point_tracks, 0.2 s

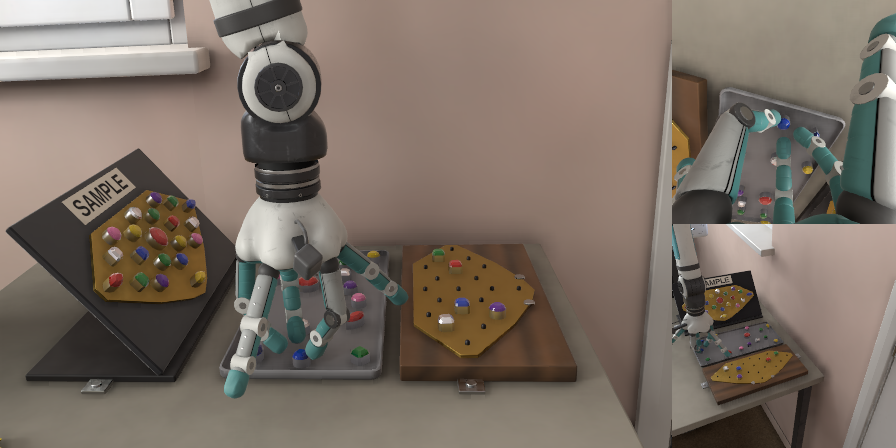R -36 113 707, 5 95 31, -74 -18 65, 23, tips 0 -20 146, 110 -36 131, 12 16 147, -12 16 146, -113 -37 129. Base. Camera 1100, -5 -95 -31
0: (290.0, 222.3, 0.670)
1: (313.9, 343.8, 0.693)
2: (283.1, 331.3, 0.722)
3: (0.000, -0.020, 0.146)
4: (0.110, -0.036, 0.131)
5: (0.012, 0.016, 0.147)
6: (-0.012, 0.016, 0.146)
7: (-0.113, -0.037, 0.129)
base: (0.000, 0.000, 0.000)

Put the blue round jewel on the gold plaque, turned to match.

0: (291.3, 233.4, 0.673)
1: (314.6, 353.5, 0.697)
2: (284.5, 341.5, 0.724)
3: (0.000, -0.019, 0.146)
4: (0.112, -0.037, 0.129)
5: (0.011, 0.015, 0.147)
6: (-0.011, 0.015, 0.147)
